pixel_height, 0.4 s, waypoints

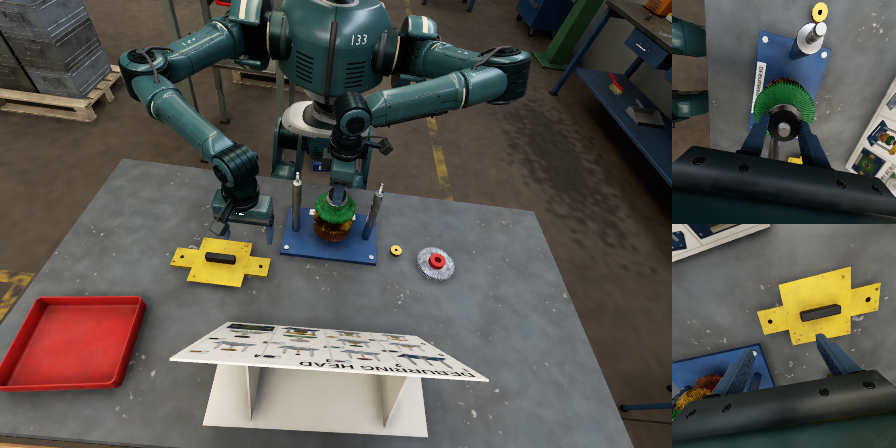R -127 604 431, 0 100 0, -100 0 7, 86. L 68 542 526, 0 100 0, -7 0 -100, 40. Base. Camera 713, 9 78 62, 99 -12 0

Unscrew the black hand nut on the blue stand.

R247235108 L337192171499400501489 B500500500
